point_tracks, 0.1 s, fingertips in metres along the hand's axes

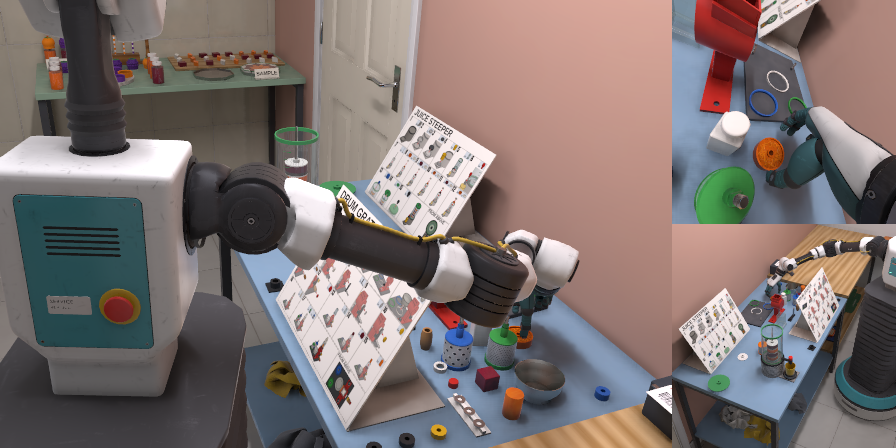R 381 196 1354, -4 89 45, 15 -44 89, 68, tips 15 6 124, 24 88 125, 6 88 125, -10 40 66, -21 39 59. Base. Camera 822, 4 -89 -45
0: (531.1, 268.2, 1.300)
1: (523.4, 331.2, 1.315)
2: (519.1, 306.9, 1.393)
3 thumb: (0.015, 0.006, 0.124)
4 index: (0.024, 0.088, 0.125)
5 middle: (0.006, 0.088, 0.125)
6 ring: (-0.010, 0.040, 0.066)
7 little: (-0.021, 0.039, 0.059)
base: (0.000, 0.000, 0.000)

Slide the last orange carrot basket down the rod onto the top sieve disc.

0: (529.4, 276.7, 1.307)
1: (521.4, 339.0, 1.324)
2: (517.2, 314.1, 1.401)
3 thumb: (0.015, 0.005, 0.124)
4 index: (0.024, 0.089, 0.125)
7 little: (-0.022, 0.039, 0.060)
